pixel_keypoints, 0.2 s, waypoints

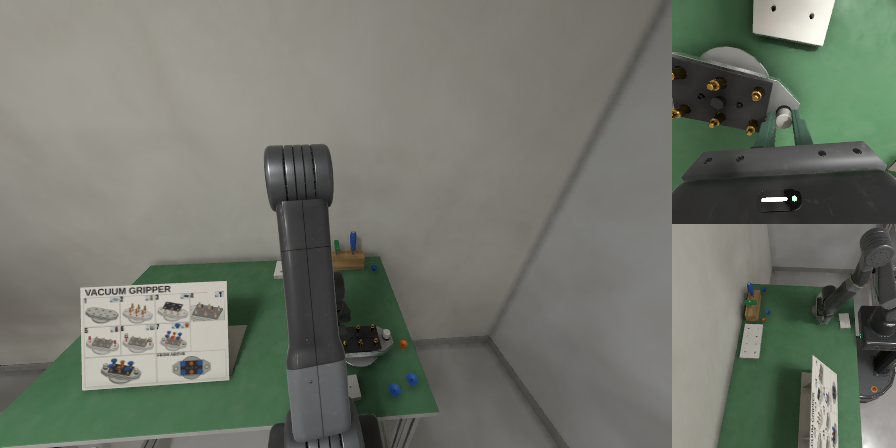R -14 368 735, 0 87 49, -92 20 -35, 22. Base. Camera 1601, 0 -87 -49

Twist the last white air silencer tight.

R494628500503661503487670498 B500500500
